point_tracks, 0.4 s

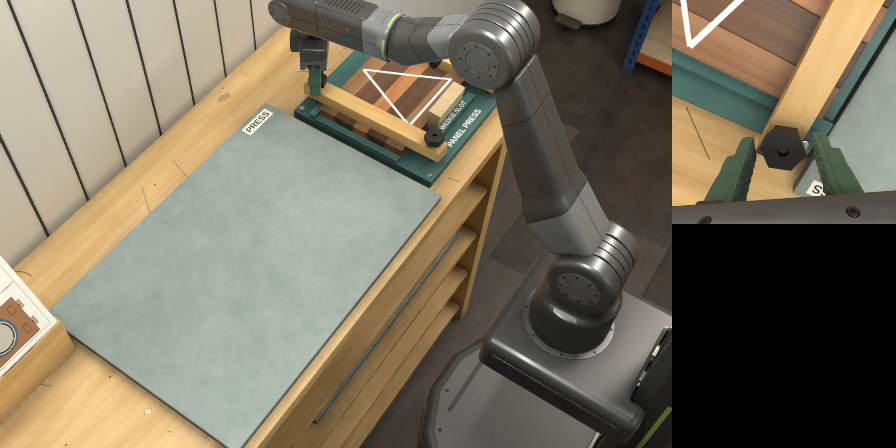R -36 -273 1551, 0 59 81, -7 81 -58, 47. Base. Camera 1175, 0 -59 -81
0: (314.4, 28.1, 1.454)
1: (317.1, 65.3, 1.571)
2: (314.1, 90.6, 1.531)
base: (0.000, 0.000, 0.000)

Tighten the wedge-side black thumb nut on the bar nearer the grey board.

0: (314.3, 25.1, 1.448)
1: (316.9, 62.5, 1.565)
2: (314.4, 88.0, 1.526)
